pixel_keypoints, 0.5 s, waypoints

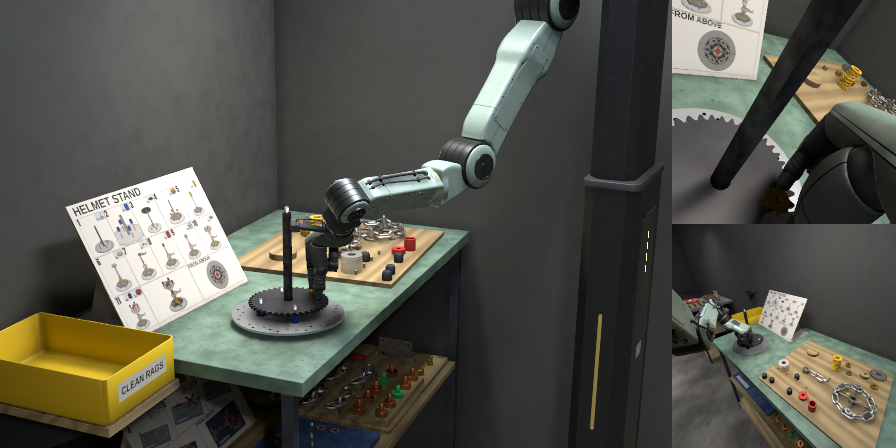R -43 136 2081, -9 95 29, -20 -30 93, 13, tips 19 33 148, 21 78 149, 8 54 75, -14 52 67. Camera 763, 0 -96 -27

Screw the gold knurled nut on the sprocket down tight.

R483513505484595504474591496t500500500i500499500m500500500r500500500
